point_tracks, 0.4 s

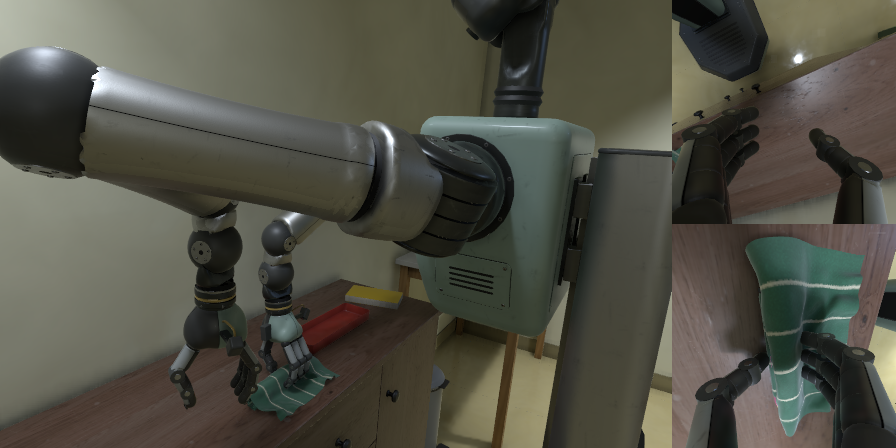R -117 337 987, 5 99 14, 85 3 -53, 34, tips 0 -26 144, 23 26 146, 0 26 147, -23 26 146. L -187 260 684, -6 98 21, -88 5 -47, 57, tips 0 38 145, 23 -37 146, 0 -37 147, -23 -37 147. Base. Camera 1359, 5 -98 -21
0: (279.0, 321.9, 0.971)
1: (273.6, 370.7, 1.001)
2: (292.4, 375.6, 0.973)
3: (0.000, -0.026, 0.144)
4: (0.023, 0.026, 0.146)
5: (0.000, 0.026, 0.147)
6: (-0.023, 0.026, 0.146)
10: (214.6, 318.5, 0.659)
11: (188.9, 396.2, 0.666)
12: (239.2, 384.8, 0.703)
13: (0.000, 0.038, 0.145)
14: (0.023, -0.037, 0.146)
15: (0.000, -0.037, 0.147)
16: (-0.023, -0.037, 0.147)
base: (0.000, 0.000, 0.000)

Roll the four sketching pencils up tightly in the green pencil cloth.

0: (275.4, 321.5, 0.975)
1: (275.9, 371.9, 0.997)
2: (289.1, 374.3, 0.977)
3: (0.000, -0.013, 0.141)
4: (0.023, 0.020, 0.144)
5: (0.000, 0.018, 0.145)
6: (-0.023, 0.020, 0.145)
10: (214.5, 318.5, 0.660)
11: (188.6, 396.2, 0.666)
12: (239.3, 384.8, 0.703)
13: (0.000, 0.039, 0.145)
15: (0.000, -0.036, 0.147)
